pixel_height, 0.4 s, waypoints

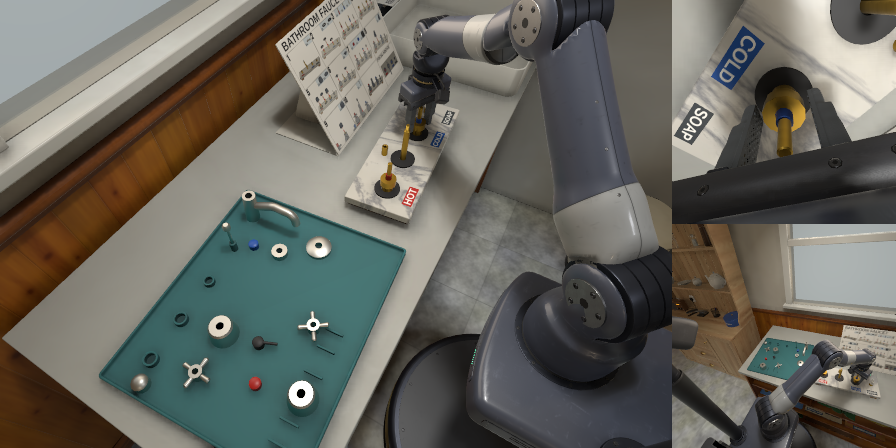R 192 675 802, 0 100 1, -86 0 -51, 44. Base. Camera 749, -1 81 59, 100 2 0

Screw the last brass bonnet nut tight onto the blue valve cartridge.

R418122074500438500500 B500500500
